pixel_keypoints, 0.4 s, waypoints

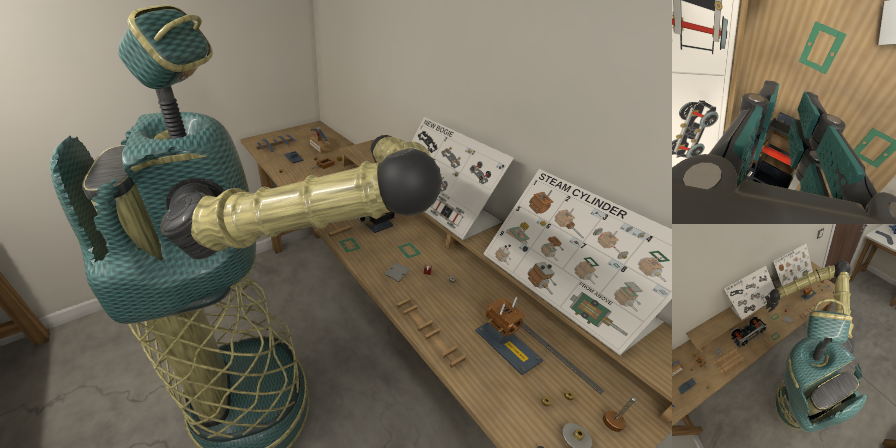R 221 -79 1257, 32 63 70, -82 56 -13, 23. Base. Camera 883, -4 -80 -60

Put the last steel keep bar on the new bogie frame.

R588453418601488418591500418 B500500500
